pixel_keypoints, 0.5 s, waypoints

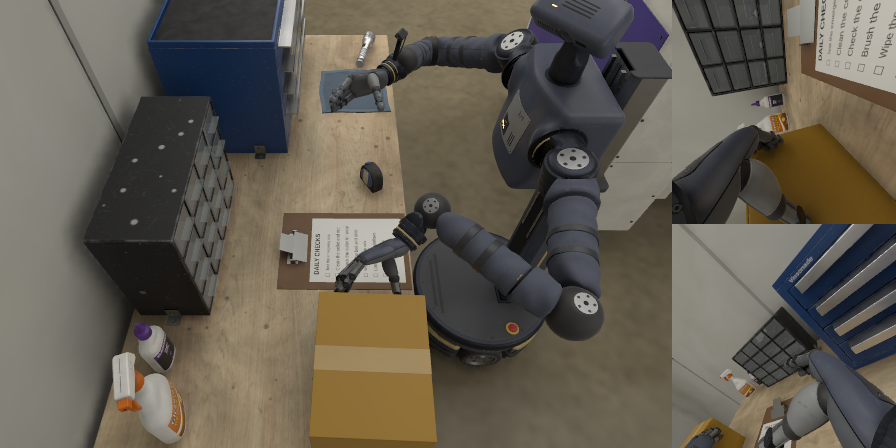R 53 -301 1150, -17 85 -50, -99 -14 9, 96, tips 15 -12 123, 21 106 124, 4 106 125, -12 107 122, -28 104 102. L 67 156 928, -12 99 -6, 99 11 -9, 96, tips 17 13 123, 21 -106 124, 4 -106 125, -11 -108 121, -28 -105 102. Camera 962, 0 -60 -80

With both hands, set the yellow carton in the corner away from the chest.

R526272499543325499497317499t500500500i500500500m501500501r500501499l500500500 L535542483559636484501627483t497499500i500500500m500500500r498501501l500499499
